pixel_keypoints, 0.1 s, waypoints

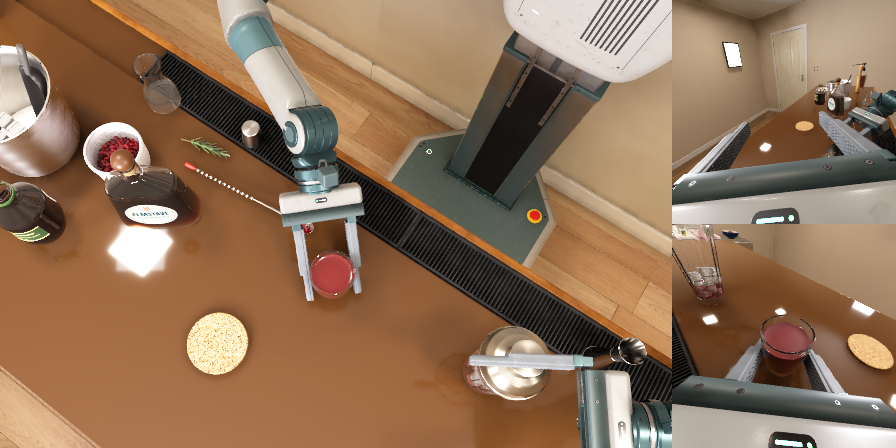R -5 106 945, 13 97 20, -99 15 -6, 67. L 173 235 685, -99 -2 14, 5 -96 27, 128. Camera 961, 1 -32 -95

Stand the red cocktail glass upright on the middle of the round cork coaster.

R485480486519582486472592487 L747800500642696500644876500
